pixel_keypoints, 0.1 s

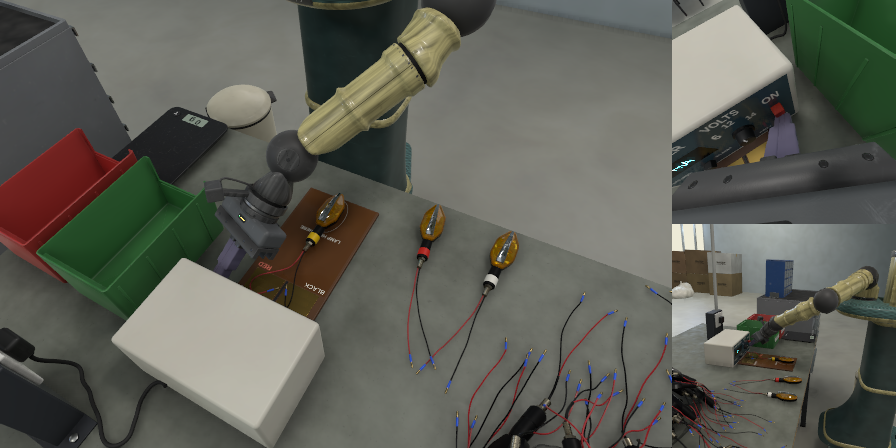R -184 79 718, -54 80 26, -63 -59 50, 0. Camera 663, -5 -61 -79

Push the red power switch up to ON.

R427477506
